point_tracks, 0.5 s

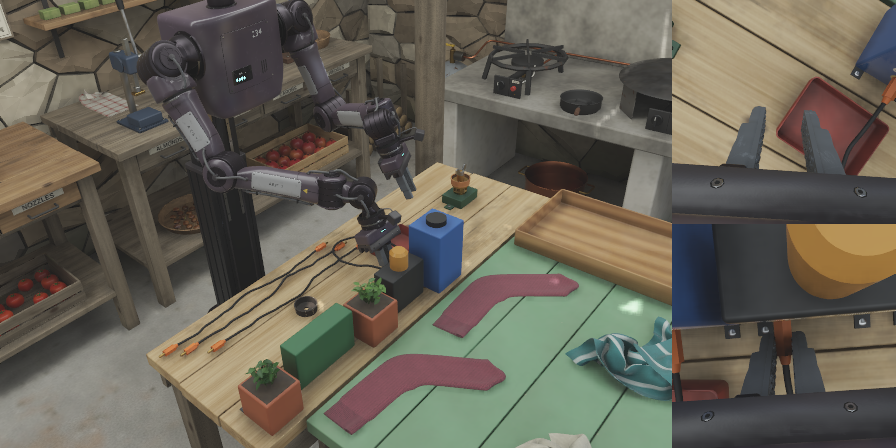R 135 111 1563, 34 90 28, -68 44 -58, 13. L 200 -89 1688, 43 81 40, -30 54 -78, 30. Base. Camera 1014, -7 -83 -55
0: (373.5, 224.6, 1.529)
1: (393.1, 264.3, 1.572)
2: (384.9, 270.6, 1.553)
10: (391.5, 152.0, 1.640)
11: (406.9, 194.6, 1.668)
12: (410.8, 185.4, 1.707)
base: (0.000, 0.000, 0.000)

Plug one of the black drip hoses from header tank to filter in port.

0: (373.3, 224.4, 1.530)
1: (394.9, 262.6, 1.578)
2: (382.7, 271.9, 1.550)
10: (391.4, 152.0, 1.640)
11: (406.9, 194.7, 1.668)
12: (410.8, 185.4, 1.707)
